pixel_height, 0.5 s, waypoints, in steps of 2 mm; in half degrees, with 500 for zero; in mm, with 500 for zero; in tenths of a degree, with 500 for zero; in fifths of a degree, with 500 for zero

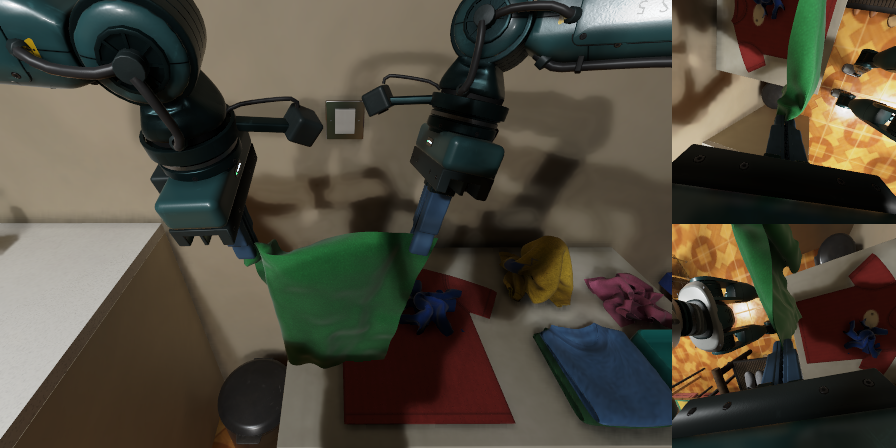R 94 226 277, -21 96 -21, 1 21 98, 2. L -99 225 271, 7 97 24, -1 24 -97, 2. Base. Head 5 36. Camera 1425, 0 59 81, 100 0 0

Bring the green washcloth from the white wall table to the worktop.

R415247595496494479501 L247250596505493523501 B500500500 E499501
